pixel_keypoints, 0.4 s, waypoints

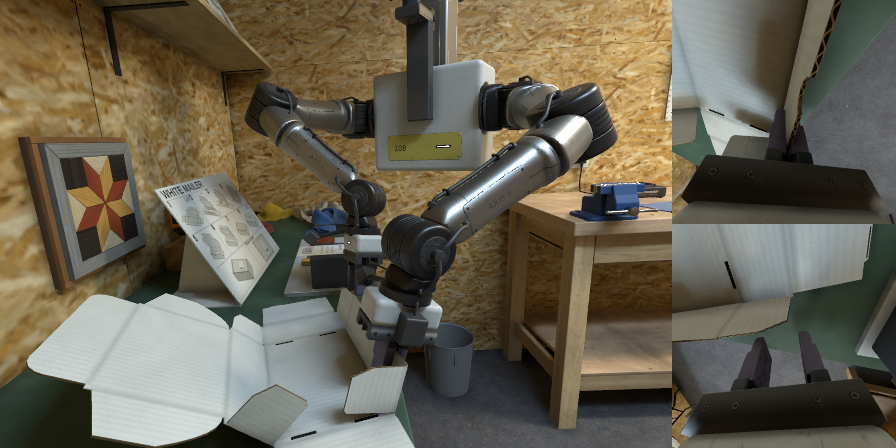R 49 124 721, -3 100 2, -23 -3 97, 36. L 67 195 497, -22 96 15, 95 17 28, 2. Base. Camera 343, -6 -97 -22

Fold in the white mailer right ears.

R526501500528596500520587500 L570589501553712500541711502 B500500500
